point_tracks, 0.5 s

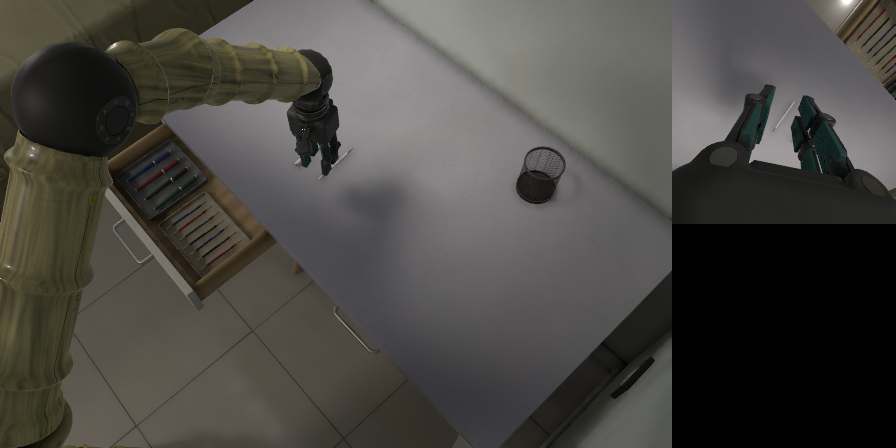R -33 -134 1231, 7 49 87, -88 -38 29, 34. Camera 1916, -7 -48 -87
0: (312.3, 117.4, 1.127)
1: (330.3, 160.6, 1.223)
2: (306.9, 151.1, 1.239)

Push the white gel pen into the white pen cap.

0: (290.5, 104.2, 1.227)
1: (307.1, 146.7, 1.322)
2: (289.3, 133.9, 1.342)
